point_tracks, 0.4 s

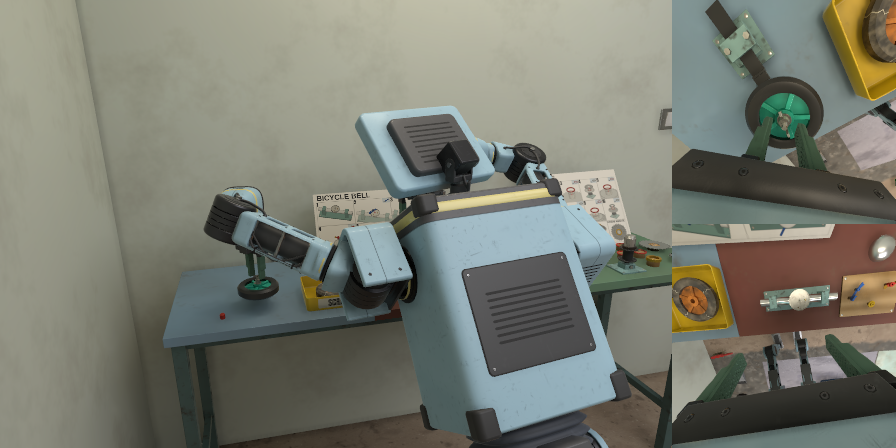R 255 -11 1433, 4 96 29, 95 -13 30, 110. L -237 147 1443, 4 95 30, 81 15 -57, 32. Base. Camera 669, -4 -95 -29
0: (421.4, 179.5, 1.398)
1: (401.0, 222.0, 1.414)
2: (440.2, 216.4, 1.452)
10: (251.9, 234.3, 1.407)
11: (261.9, 274.1, 1.428)
12: (249.5, 270.5, 1.458)
base: (0.000, 0.000, 0.000)

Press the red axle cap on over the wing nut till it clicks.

0: (421.6, 179.5, 1.398)
1: (401.2, 222.0, 1.414)
2: (440.3, 216.4, 1.452)
10: (241.2, 228.9, 1.384)
11: (252.8, 268.7, 1.411)
12: (237.8, 266.4, 1.431)
